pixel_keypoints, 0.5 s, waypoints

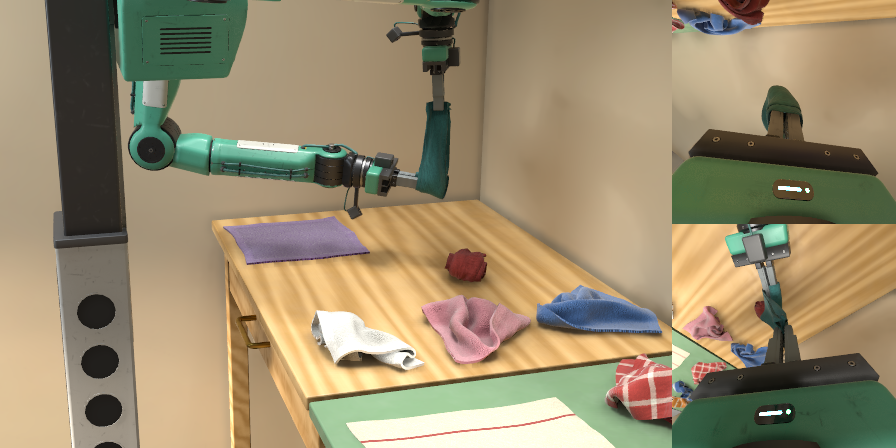R 211 -246 2021, 6 96 27, 22 -27 94, 4. L 189 -85 2048, 97 18 -18, 23 -40 89, 4. Base. Camera 846, 0 -95 -30

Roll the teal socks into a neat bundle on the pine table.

R599240503601328504602327501 L534422499590434497588442502 B500500500
